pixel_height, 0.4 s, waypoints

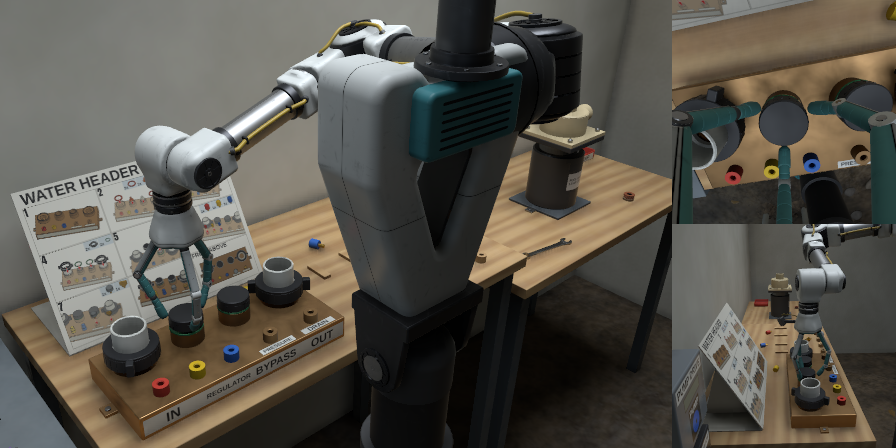R -247 689 969, 1 100 0, 100 -1 0, 62, tips 0 -37 199, 32 19 200, -32 19 200. Base. Camera 787, 1 47 88, 100 -1 0

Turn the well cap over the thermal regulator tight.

R185312098500500500494t500504501i496497500m504497500 B500500500
